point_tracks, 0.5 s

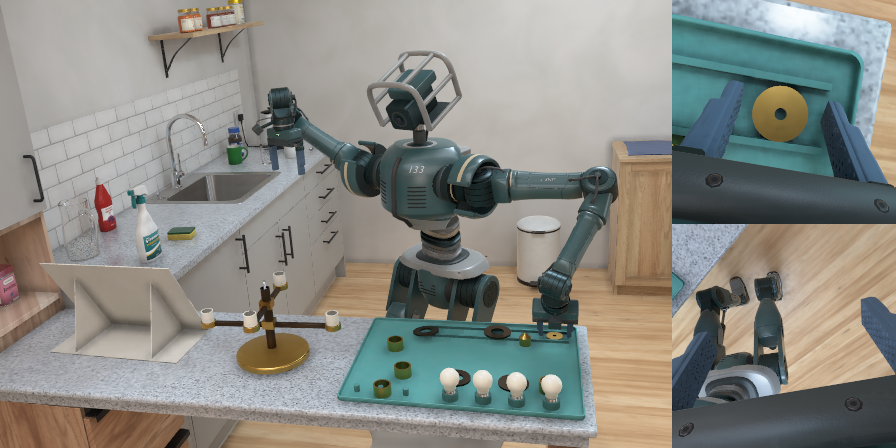R -143 -166 2062, 9 94 32, -69 -17 70, 110. L 580 284 1827, 22 65 72, 95 2 -31, 60. Base. Camera 920, -9 -94 -32
0: (282.7, 127.7, 2.024)
1: (301.5, 169.9, 2.016)
2: (273.4, 164.9, 2.107)
10: (554.3, 304.6, 1.740)
11: (570.0, 331.3, 1.814)
12: (538.2, 329.2, 1.839)
base: (0.000, 0.000, 0.000)

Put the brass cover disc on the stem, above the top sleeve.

0: (282.6, 127.8, 2.024)
1: (301.4, 170.0, 2.016)
2: (273.4, 165.1, 2.107)
10: (554.0, 306.2, 1.741)
11: (563.9, 332.4, 1.820)
12: (543.6, 331.1, 1.836)
